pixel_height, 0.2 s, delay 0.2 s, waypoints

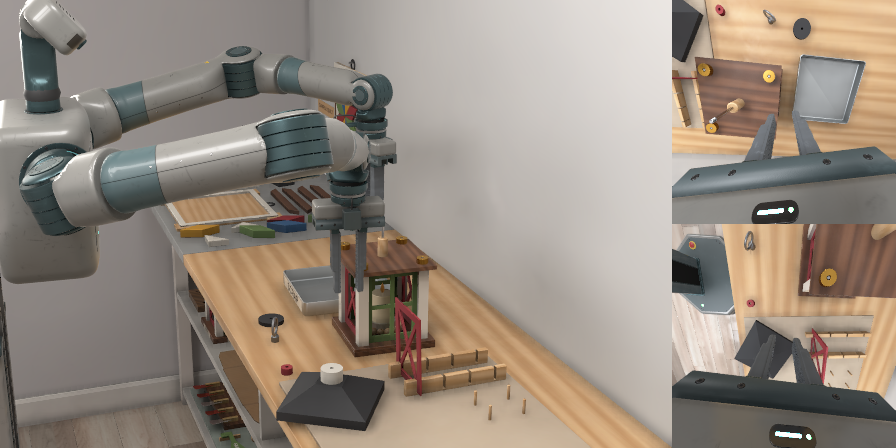R 18 722 1820, 0 100 -1, 99 1 17, 31. L 71 673 2119, 0 100 0, -49 0 87, 32. Base. Camera 918, 0 31 95, 100 1 0

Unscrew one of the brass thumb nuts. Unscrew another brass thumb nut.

R355258226500504499500 L380213241500499500500 B500500500
